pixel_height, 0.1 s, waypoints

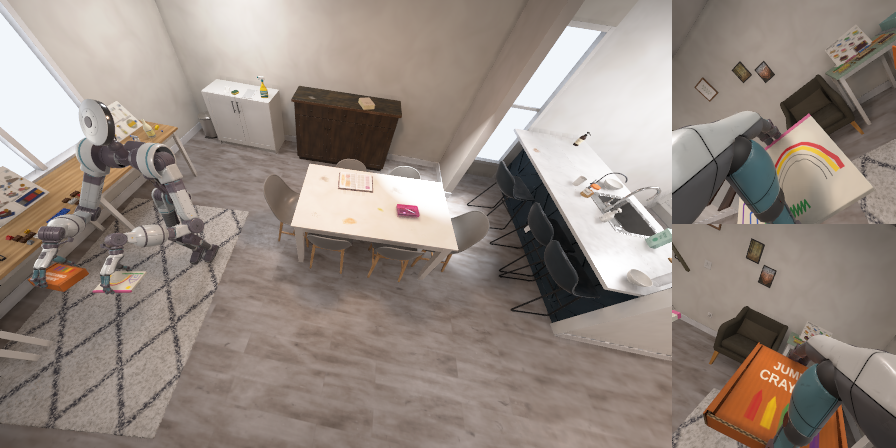R -1526 1375 558, 10 94 -33, -15 -31 -94, 119, tips 21 -20 148, 30 137 149, 6 136 153. L -1180 1378 536, 12 94 -32, -3 33 95, 119, tips 23 26 145, 30 -139 148, 6 -138 152. Base. Camera 1660, 7 79 60, 100 -8 0

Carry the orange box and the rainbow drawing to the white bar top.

R058274286498499499499t499510502i499488504m500487502 L118280284500500500500t497492502i499516505m500516503 B509509531
